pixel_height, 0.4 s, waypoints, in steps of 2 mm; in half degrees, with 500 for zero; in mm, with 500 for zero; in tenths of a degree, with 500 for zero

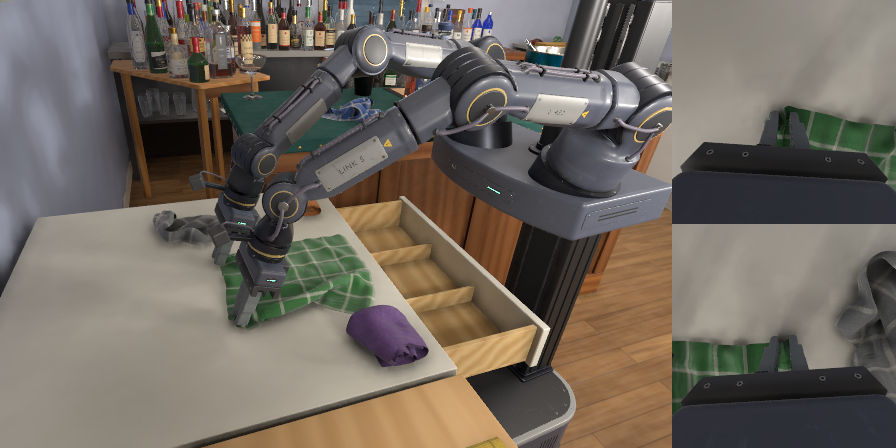R -217 504 744, -34 93 -16, -41 0 91, 14. L -140 504 572, -34 93 -15, -41 0 91, 15. Base. Camera 1301, 2 49 87, 100 -4 0

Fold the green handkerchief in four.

R218253398501500500520 L242316398500500500518 B500500500
